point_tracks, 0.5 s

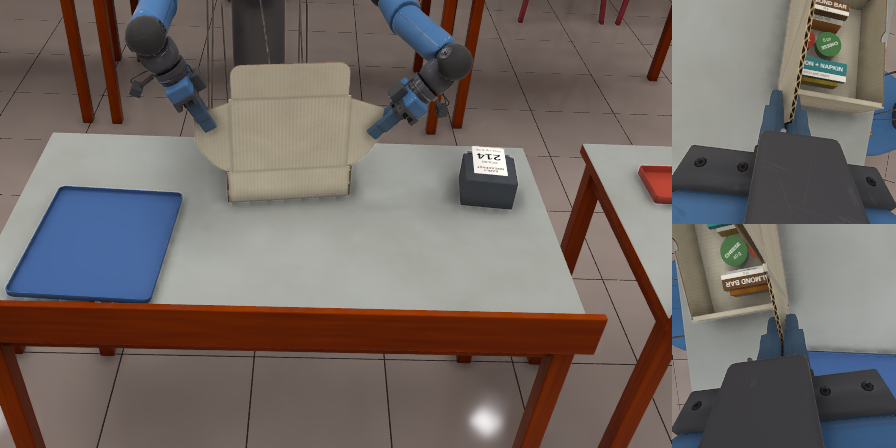R -266 -211 1557, 42 65 63, 16 63 -76, 6. L 83 -206 1635, -73 59 34, -16 -63 76, 6. Base. Camera 1045, 5 -77 -63
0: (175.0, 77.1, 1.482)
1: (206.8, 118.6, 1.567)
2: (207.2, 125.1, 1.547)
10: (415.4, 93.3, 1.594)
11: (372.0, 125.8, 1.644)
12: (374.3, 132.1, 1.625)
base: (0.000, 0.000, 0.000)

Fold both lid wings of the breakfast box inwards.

0: (175.3, 72.9, 1.494)
1: (207.5, 117.3, 1.570)
2: (206.2, 122.3, 1.554)
10: (412.1, 87.8, 1.611)
11: (370.4, 124.1, 1.649)
12: (373.6, 128.9, 1.634)
